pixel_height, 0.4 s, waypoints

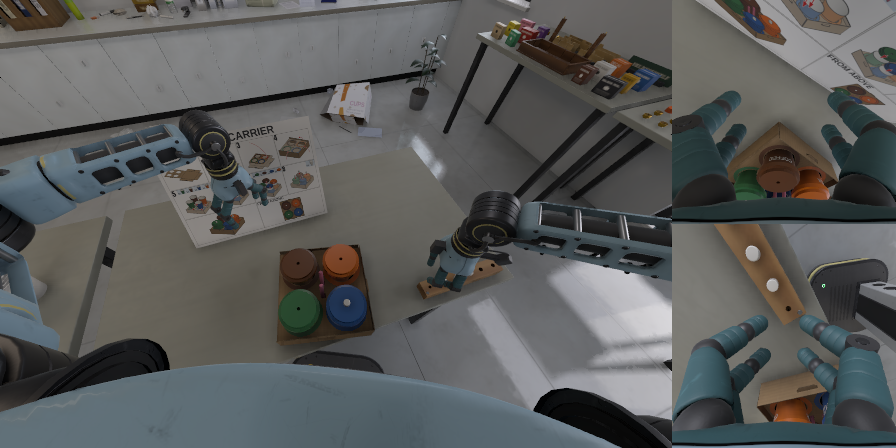R 245 518 208, -1 100 0, -23 -1 -97, 28, tips 19 -22 131, 19 22 131, -19 22 131, -19 -22 131. L -236 477 365, 0 100 0, 63 0 77, 79, tips 19 48 131, 19 -47 131, -19 -48 131, -19 48 131. Base. Head 6 56. Camera 630, 0 83 56, 100 0 0

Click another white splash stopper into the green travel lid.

R444273087500494499499t500500500i500500500m500500501r500500501 L245208152500500500499t500500500i500499500m500499500r500500500 B500500500
